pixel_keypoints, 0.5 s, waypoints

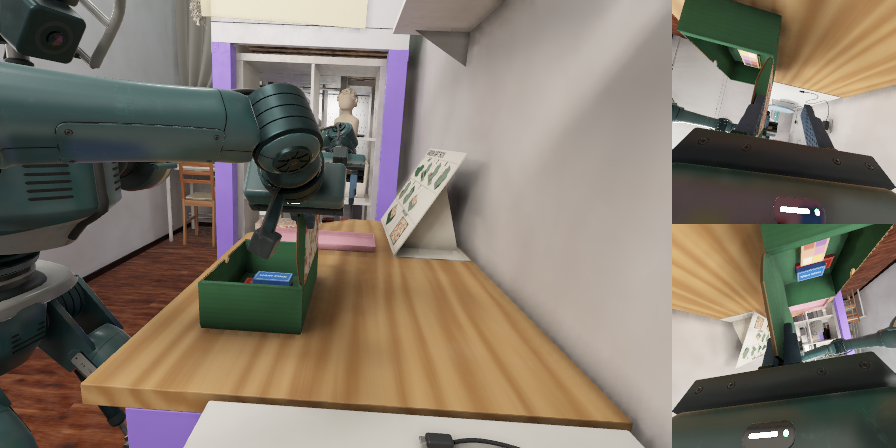R -43 -7 520, 3 37 93, -100 -6 5, 3. L 1 -57 774, -8 74 -66, 100 7 -4, 51. Base. Camera 285, 5 -97 -23

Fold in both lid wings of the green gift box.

R458430500476492500463490500 L487405436500465429461461429 B500500500
